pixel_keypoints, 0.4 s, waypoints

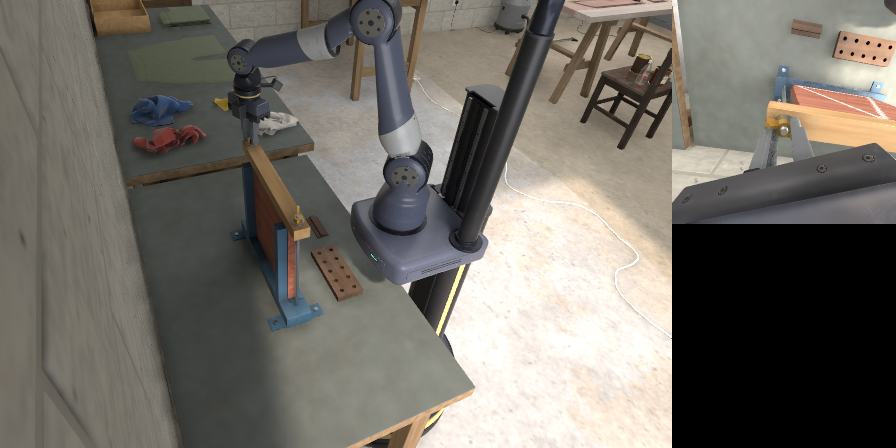R -233 -237 1248, -7 74 67, 78 46 -43, 19. Base. Camera 1789, 7 -74 -67

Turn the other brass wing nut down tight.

R412310500413368498417372503 B500500500
